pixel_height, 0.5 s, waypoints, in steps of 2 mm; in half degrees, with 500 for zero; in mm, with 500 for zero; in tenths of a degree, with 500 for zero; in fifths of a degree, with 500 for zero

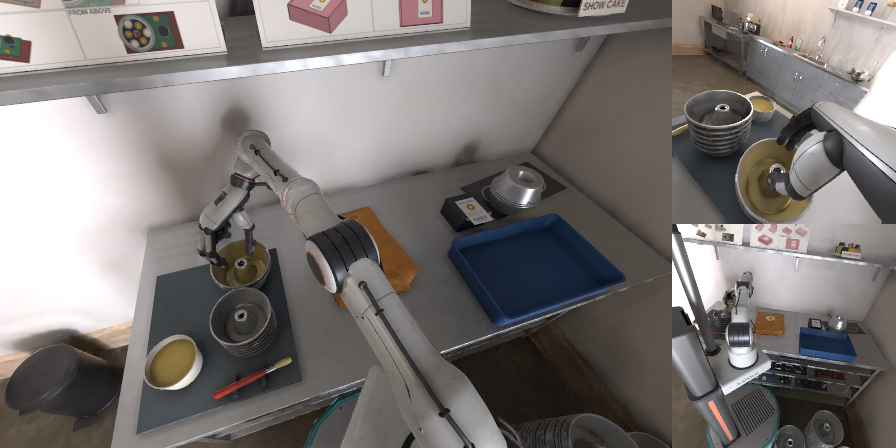R -278 643 425, 10 94 -31, -81 -11 -58, 53, tips 21 29 176, 34 103 178, 9 104 178, -14 57 94, -30 55 85. Base. Head 26 50. Camera 1645, 0 77 64, 100 0 0

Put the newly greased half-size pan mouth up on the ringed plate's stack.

R242264468500500500499t500499500m500500500l500500500 B500500500
